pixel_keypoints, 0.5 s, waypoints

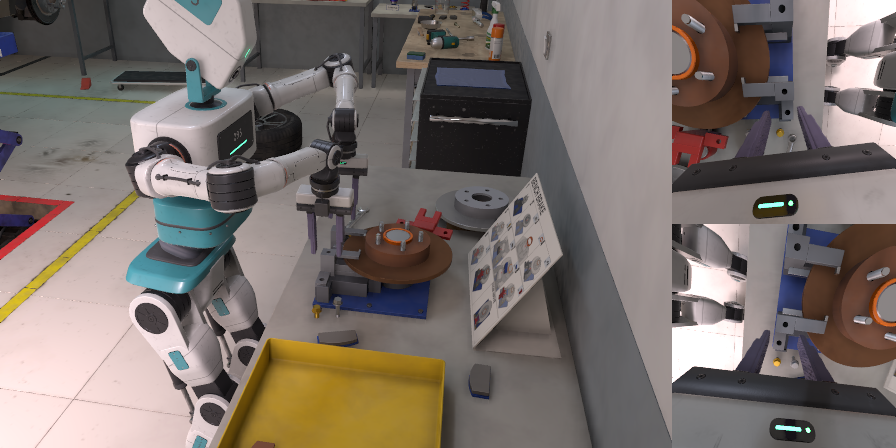R -23 61 1541, 2 83 55, 98 9 -17, 52. L 17 -28 1710, -2 92 39, -100 -5 6, 50. Base. Camera 909, 0 -88 -47

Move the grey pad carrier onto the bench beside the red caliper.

R489474501476533501504538501 L504424492488485493517489488 B500500500
